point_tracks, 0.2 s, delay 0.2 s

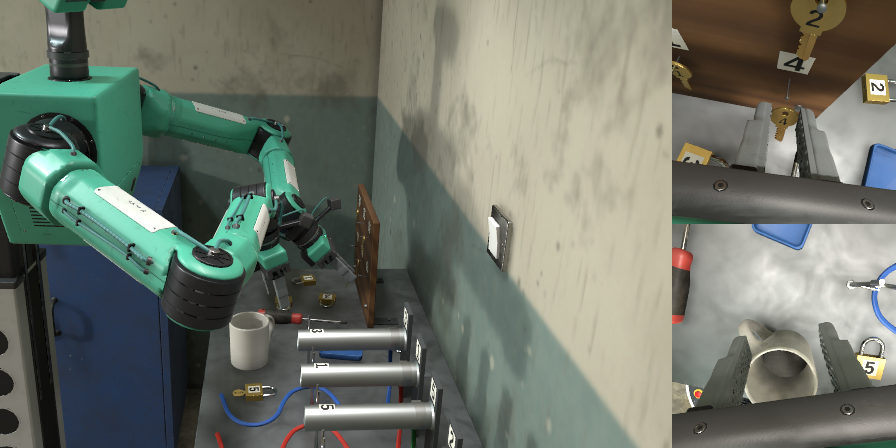R -116 141 1461, 18 86 47, 45 36 -82, 54. L 29 112 1660, 67 66 34, 12 36 -92, 21. Base. Camera 1622, 4 -94 -35
0: (263.1, 242.5, 1.404)
1: (269.8, 285.8, 1.491)
2: (284.0, 301.9, 1.430)
10: (311.8, 238.2, 1.618)
11: (349.2, 276.4, 1.641)
12: (346.7, 268.8, 1.678)
base: (0.000, 0.000, 0.000)

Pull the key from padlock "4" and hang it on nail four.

0: (262.8, 242.4, 1.404)
1: (269.5, 285.7, 1.491)
2: (283.7, 301.8, 1.430)
10: (313.5, 238.6, 1.619)
11: (350.2, 274.8, 1.651)
12: (349.0, 271.1, 1.670)
